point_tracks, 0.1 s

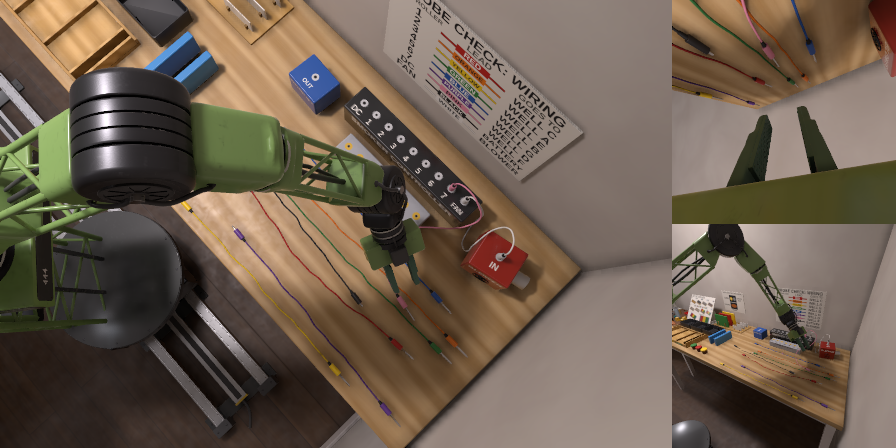R 144 128 1039, 31 78 54, 92 -39 4, 34. Camera 1188, -3 -17 -99
0: (390.5, 240.3, 0.975)
1: (393.1, 290.1, 1.038)
2: (417.1, 279.8, 1.040)

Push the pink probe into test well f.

0: (380.2, 248.5, 1.010)
1: (390.7, 297.8, 1.065)
2: (412.5, 284.8, 1.068)
